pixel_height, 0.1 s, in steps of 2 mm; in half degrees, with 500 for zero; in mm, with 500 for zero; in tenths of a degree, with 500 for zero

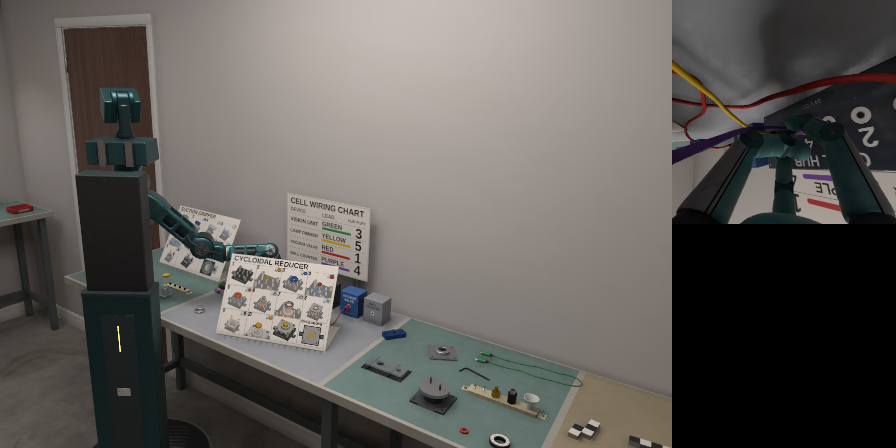R -98 899 2025, 70 68 23, 20 -49 85, 13, tips 0 22 125, 10 6 153, -9 5 153. Base. Camera 1805, 1 28 96, 100 -3 0

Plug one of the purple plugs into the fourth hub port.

R305297453500500500514t500500500i509505499m491505500 B500500500
